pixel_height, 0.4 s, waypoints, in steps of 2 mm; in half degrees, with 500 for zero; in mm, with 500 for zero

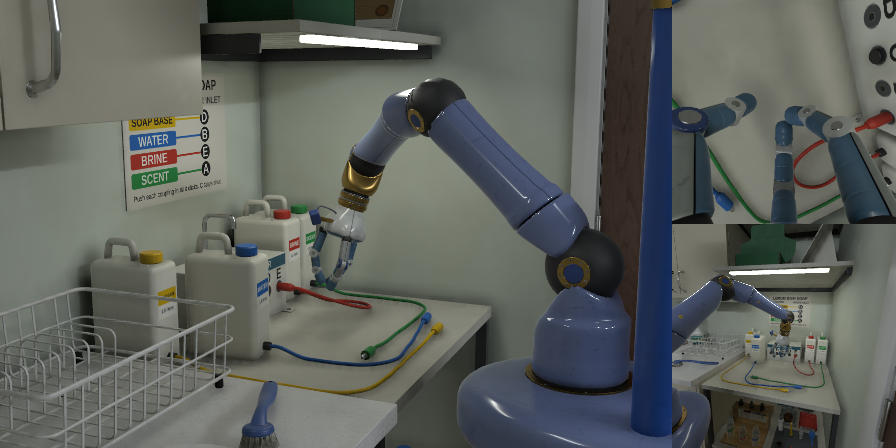R -21 398 1627, -33 94 -7, -25 -1 97, 22, tips 0 -38 147, 8 5 147, -8 5 147. Camera 1389, 0 17 98, 100 1 0

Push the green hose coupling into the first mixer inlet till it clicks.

R344288494494443502499t500500500i500500500m500500500
